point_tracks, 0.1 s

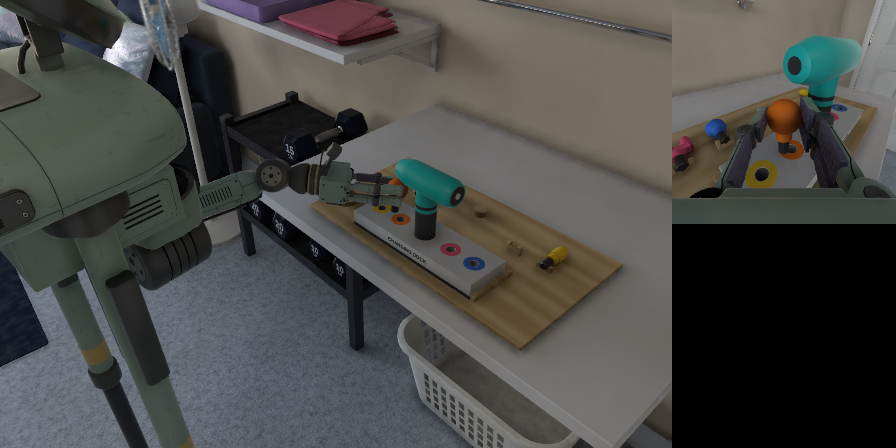R 117 -72 1152, 99 11 -6, -12 58 -80, 39. Base. Camera 738, -5 -81 -59
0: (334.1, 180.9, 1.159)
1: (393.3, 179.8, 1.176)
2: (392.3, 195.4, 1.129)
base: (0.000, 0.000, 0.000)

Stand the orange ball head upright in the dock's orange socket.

0: (337.5, 188.7, 1.162)
1: (396.7, 189.3, 1.154)
2: (396.1, 194.8, 1.137)
